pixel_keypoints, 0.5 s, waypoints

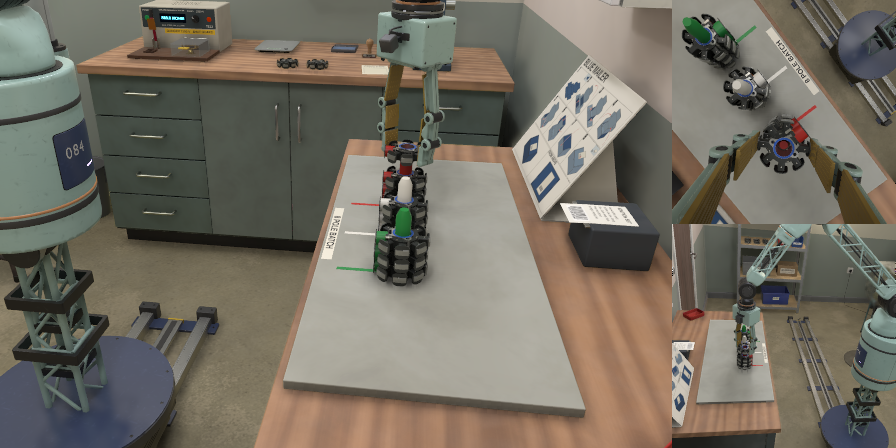R 137 -150 1128, -1 89 46, -61 -38 70, 86. Base. Camera 1384, 1 -89 -46

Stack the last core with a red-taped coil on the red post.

R572313512586415515551392508 B500500500
